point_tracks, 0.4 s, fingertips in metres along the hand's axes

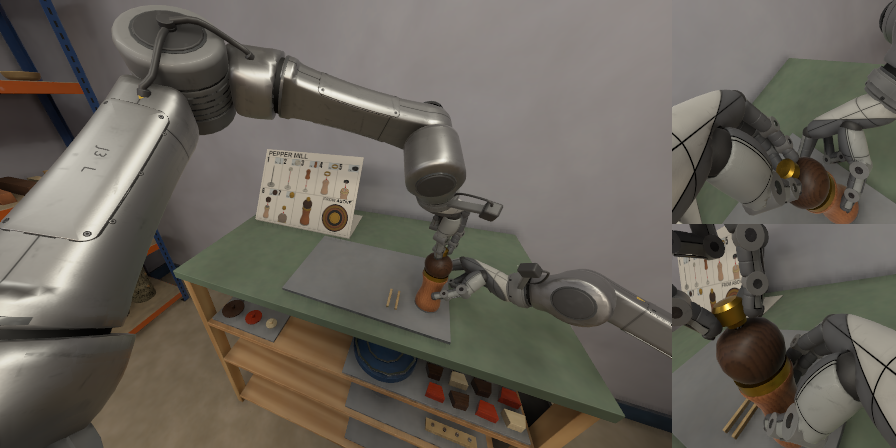R 231 146 529, -80 45 38, 13 -50 86, 37, tips 14 24 134, 27 77 135, 8 77 135, -11 46 60. L 226 55 476, 2 85 53, -71 39 -59, 15, tips 16 -35 134, 26 -66 136, 7 -66 135, -11 -47 60. Base. Head 17 30. Camera 462, 0 -87 -50
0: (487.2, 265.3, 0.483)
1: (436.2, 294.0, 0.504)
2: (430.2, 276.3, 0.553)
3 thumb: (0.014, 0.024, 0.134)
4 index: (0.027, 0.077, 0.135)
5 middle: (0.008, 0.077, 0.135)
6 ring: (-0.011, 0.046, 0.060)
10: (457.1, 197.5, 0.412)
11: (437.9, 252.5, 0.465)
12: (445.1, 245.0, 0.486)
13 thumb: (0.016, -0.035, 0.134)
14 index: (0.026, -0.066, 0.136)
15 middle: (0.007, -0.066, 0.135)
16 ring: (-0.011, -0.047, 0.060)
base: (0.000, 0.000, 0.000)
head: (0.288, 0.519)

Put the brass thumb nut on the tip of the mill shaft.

0: (485.6, 266.9, 0.486)
1: (434.3, 293.1, 0.514)
2: (430.0, 280.1, 0.549)
3 thumb: (0.016, 0.058, 0.123)
4 index: (0.024, 0.059, 0.130)
5 middle: (0.006, 0.060, 0.129)
10: (455.7, 194.9, 0.415)
11: (434.9, 249.2, 0.471)
12: (447.8, 244.9, 0.482)
13 thumb: (0.016, -0.033, 0.134)
14 index: (0.026, -0.067, 0.135)
